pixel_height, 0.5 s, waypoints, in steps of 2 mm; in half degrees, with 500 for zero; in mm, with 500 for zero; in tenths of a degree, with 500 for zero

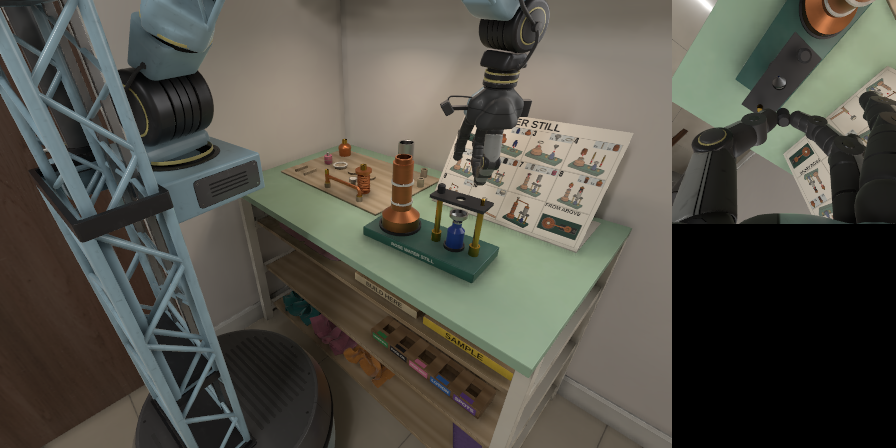R 297 306 703, -2 100 6, 13 -6 99, 12, tips 0 -19 175, 30 95 176, 0 16 178, -30 95 176. Base. Camera 1285, -3 52 86, 100 5 0

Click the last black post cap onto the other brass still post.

R489175491499500500488t500510496i500500500m500484494r500500500 B500500500
